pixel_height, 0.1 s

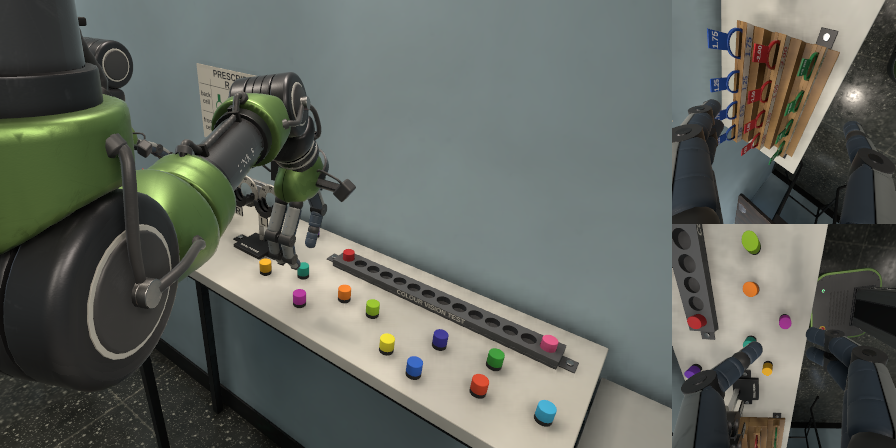R -42 368 591, -1 100 -3, -46 -3 -89, 47, tips 0 -32 145, 12 32 147, -12 32 147. L -349 370 801, 21 88 43, -39 48 -78, 126, tips 0 75 145, 12 -74 147, -12 -74 147. Base. Camera 472, 2 48 88, 100 -3 0

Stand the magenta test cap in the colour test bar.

R299248101500500500501t500500500i500500500m500500500 L145186099500500500500 B500500500
